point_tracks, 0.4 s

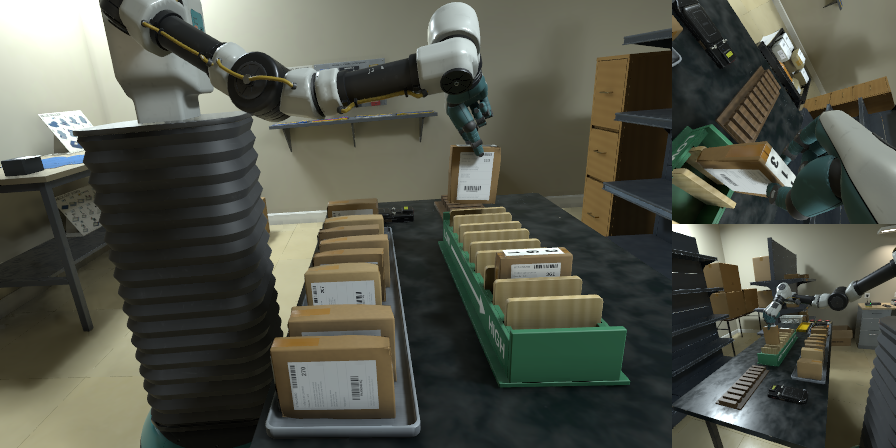R 256 -141 781, 45 85 27, 7 -33 94, 10, tips 14 29 125, 15 63 126, 7 44 66, -10 42 58, -22 41 53. Base. Camera 1093, -9 -95 -31
0: (449.2, 85.4, 0.749)
1: (476.1, 147.8, 0.767)
2: (472.2, 145.2, 0.795)
3: (0.014, 0.029, 0.125)
4: (0.015, 0.063, 0.126)
5: (0.007, 0.044, 0.066)
6: (-0.010, 0.042, 0.058)
7: (-0.022, 0.041, 0.053)
base: (0.000, 0.000, 0.000)

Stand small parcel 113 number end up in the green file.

0: (453.4, 99.2, 0.757)
1: (479.2, 160.2, 0.779)
2: (476.7, 158.2, 0.798)
3: (0.014, 0.036, 0.123)
4: (0.016, 0.056, 0.124)
6: (-0.010, 0.041, 0.059)
7: (-0.021, 0.041, 0.053)
